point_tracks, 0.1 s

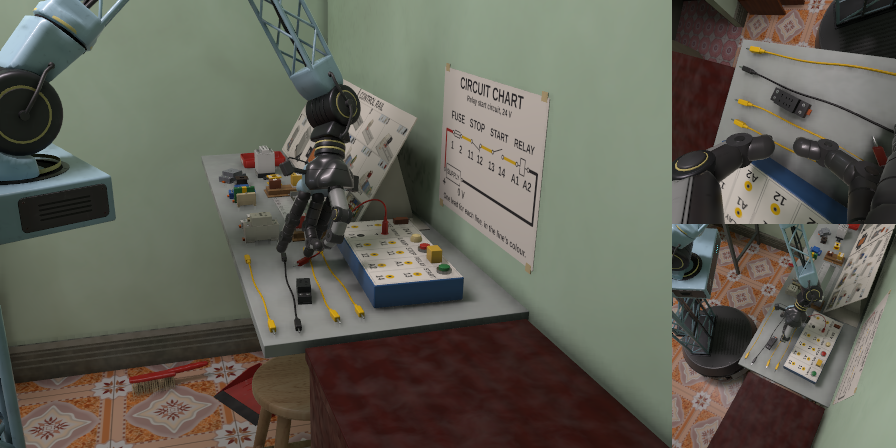R -25 45 1321, -7 98 -21, -48 15 87, 20, tips 0 -22 158, 30 125 156, 0 20 161, -30 125 157. Camera 565, 0 -94 -34
0: (326.4, 185.2, 1.346)
1: (326.7, 245.4, 1.304)
2: (317.1, 248.0, 1.338)
3: (0.000, -0.022, 0.158)
4: (0.030, 0.125, 0.156)
5: (0.000, 0.020, 0.161)
6: (-0.030, 0.125, 0.157)

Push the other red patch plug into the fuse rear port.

0: (324.5, 186.5, 1.342)
1: (324.9, 247.0, 1.300)
2: (315.2, 249.5, 1.334)
5: (0.000, 0.020, 0.160)
